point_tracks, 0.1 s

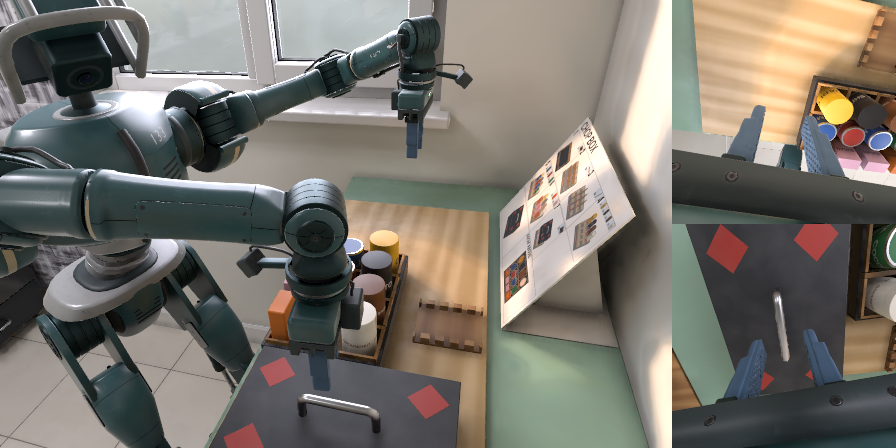R -12 169 568, 4 84 54, 17 -54 82, 40. L 156 -153 931, 5 85 52, -33 50 -80, 40. Base. Camera 638, -5 -85 -53
0: (319.2, 286.7, 0.503)
1: (319.9, 383.1, 0.543)
2: (329.5, 344.0, 0.592)
10: (415.7, 85.4, 0.869)
11: (410.6, 151.9, 0.908)
12: (416.3, 140.7, 0.955)
base: (0.000, 0.000, 0.000)

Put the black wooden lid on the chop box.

0: (327.4, 298.3, 0.508)
1: (326.7, 392.6, 0.549)
2: (339.9, 353.6, 0.597)
10: (421.4, 84.4, 0.874)
11: (417.8, 150.5, 0.913)
12: (420.8, 139.0, 0.962)
